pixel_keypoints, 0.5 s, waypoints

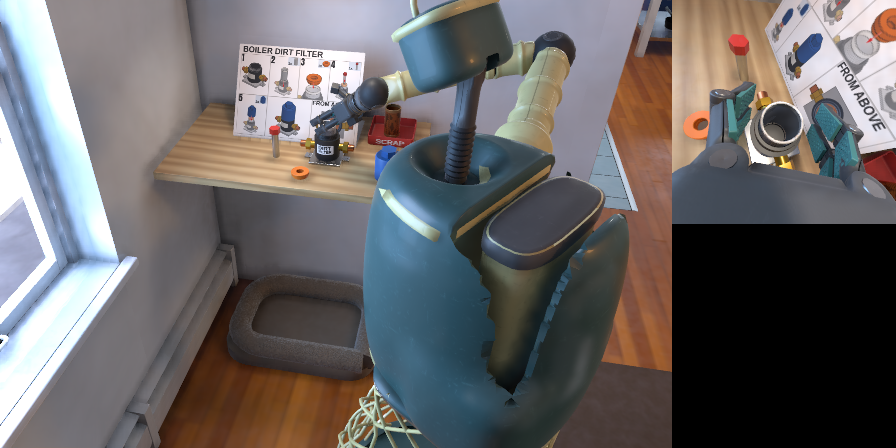R -29 -314 1837, -58 20 79, 65 -45 60, 78. Base. Camera 987, 0 -80 -60

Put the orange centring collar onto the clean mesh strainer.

R512313484478344485499327485 B500500500
